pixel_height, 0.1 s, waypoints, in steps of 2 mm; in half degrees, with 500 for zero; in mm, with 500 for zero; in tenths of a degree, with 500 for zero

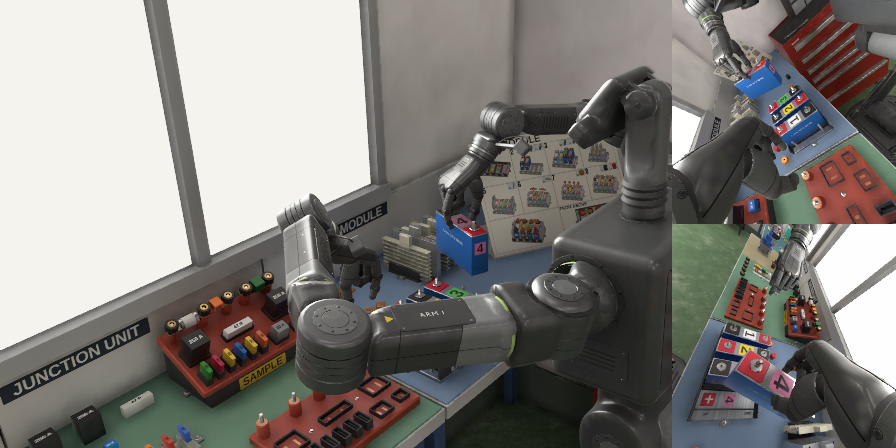R 213 636 1366, 0 100 0, -93 0 -37, 19, tips 14 24 124, 15 72 125, 6 45 63, -10 43 56, -22 41 51. L -5 673 1137, 0 100 0, -71 0 -70, 24, tips 15 -19 124, 15 -74 126, 6 -43 74, -10 -40 66, -22 -39 59. Base. Camera 1724, -3 41 91, 100 8 0

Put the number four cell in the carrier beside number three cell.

R472256506499455500485t506542481i508456479r501499500l500500500 L361298526499500500501t500501500i500500500m500500500r500500500l500500500 B500500500
